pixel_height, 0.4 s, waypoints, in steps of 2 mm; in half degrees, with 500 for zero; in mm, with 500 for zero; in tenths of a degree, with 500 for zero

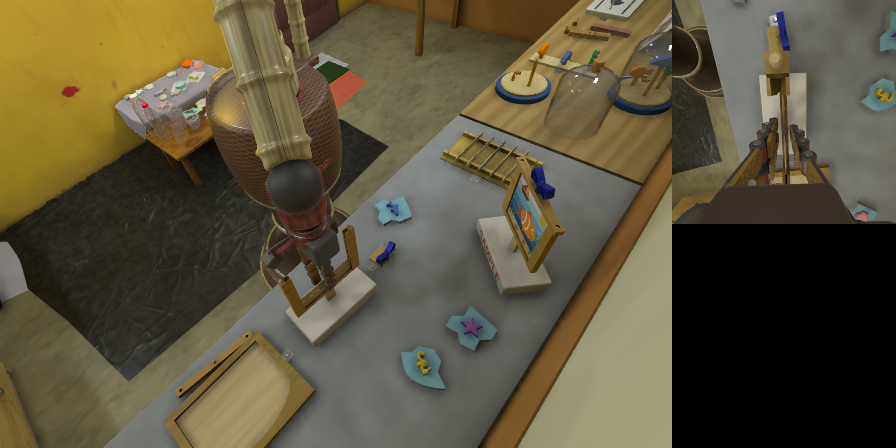R -110 652 364, 0 100 1, 67 1 -75, 18. Base. Camera 1577, -11 79 61, 99 13 0

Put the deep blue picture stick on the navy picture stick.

R323276466 B500500500
